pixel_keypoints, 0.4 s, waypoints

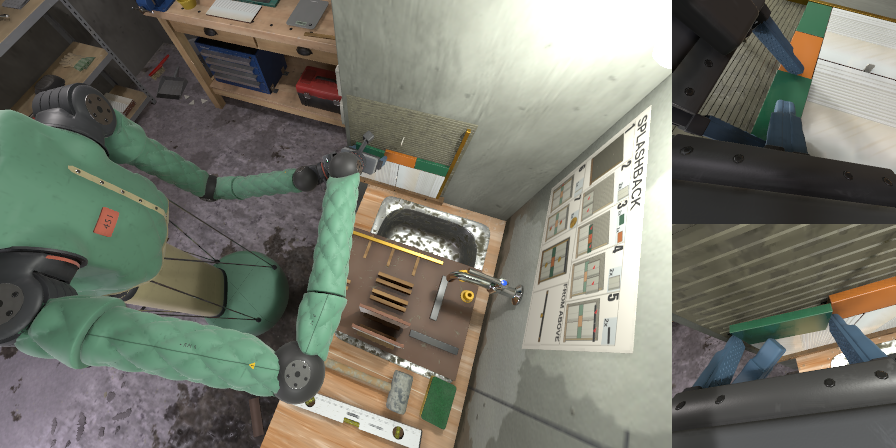R 107 -228 978, 39 -38 84, 89 38 -25, 99. L 88 -222 988, 92 -32 -21, 31 30 90, 0. Base. Camera 1053, -10 -37 -93

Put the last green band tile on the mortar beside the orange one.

R519406499514385501550404498 B500500500
